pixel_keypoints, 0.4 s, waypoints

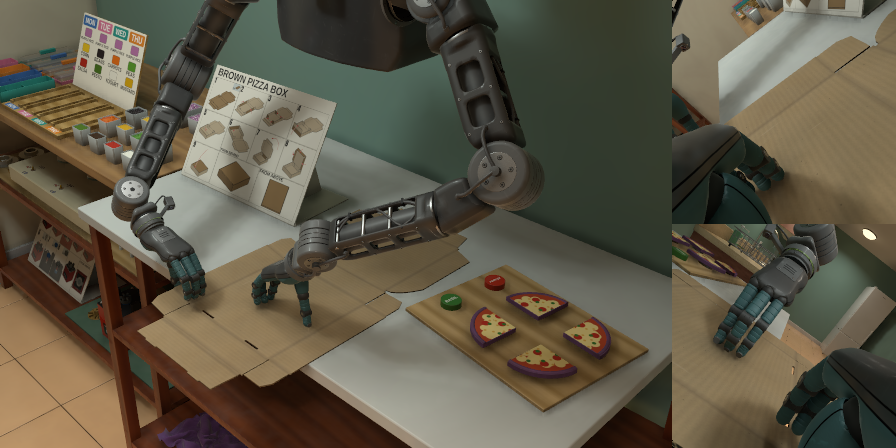R -295 131 1644, 24 94 25, 65 3 -76, 59, tips 15 7 124, 21 80 125, 4 80 125, -12 81 122. L -96 164 1594, -2 87 50, 69 37 -62, 96, tips 15 12 123, 21 -104 125, 5 -103 124, -12 -105 122. Base. Camera 1793, 0 -87 -49

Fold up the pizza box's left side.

R353506467352579478370595487t500511500i500499499m500499500r500499500 L450551501471647501433608501t500498501i500500500m498498502r500500500 B501500500
